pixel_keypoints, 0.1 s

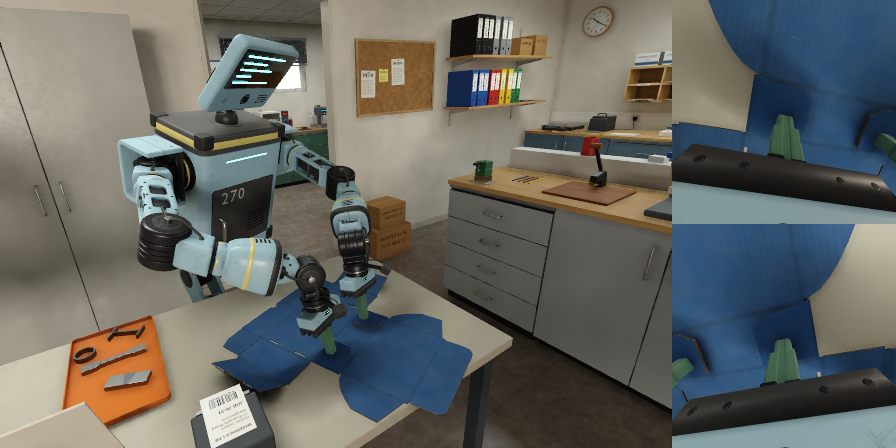R -14 304 858, 24 93 29, -56 38 -74, 0. L 77 253 979, 16 97 19, -57 25 -78, 0. Base. Camera 607, -5 -93 -35

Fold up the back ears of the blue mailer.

R480617492495674495490682495 L521568498524630498528626498 B500500500
